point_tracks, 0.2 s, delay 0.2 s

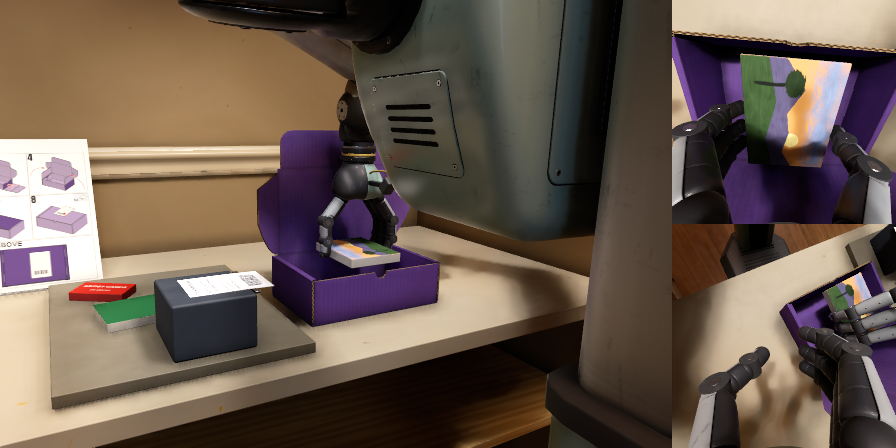R 213 -35 978, -25 93 -26, -95 -28 -12, 33, tips 0 -26 145, 23 25 146, 0 25 147, -23 25 147. L 36 38 925, -2 98 20, -88 8 -48, 93, tips 0 61 145, 23 -49 146, 0 -50 146, -23 -50 146. Base. Camera 321, 2 -98 -20
0: (460.1, 147.2, 1.009)
1: (461.3, 208.7, 0.981)
2: (435.1, 200.5, 0.975)
3: (0.000, -0.026, 0.145)
4: (0.023, 0.025, 0.146)
5: (0.000, 0.025, 0.147)
6: (-0.023, 0.025, 0.147)
10: (356.8, 176.7, 0.901)
11: (327.0, 247.6, 0.898)
12: (381.7, 241.0, 0.952)
13: (0.000, 0.061, 0.145)
14: (0.023, -0.049, 0.146)
15: (0.000, -0.050, 0.146)
16: (-0.023, -0.050, 0.146)
base: (0.000, 0.000, 0.000)

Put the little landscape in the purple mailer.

0: (459.9, 147.4, 1.010)
1: (461.4, 208.9, 0.982)
2: (434.8, 200.7, 0.976)
4: (0.023, 0.025, 0.147)
10: (354.0, 218.0, 0.918)
11: (328.5, 287.0, 0.918)
12: (375.2, 279.6, 0.965)
13: (0.000, 0.057, 0.145)
14: (0.023, -0.047, 0.146)
15: (0.000, -0.048, 0.146)
16: (-0.023, -0.048, 0.146)
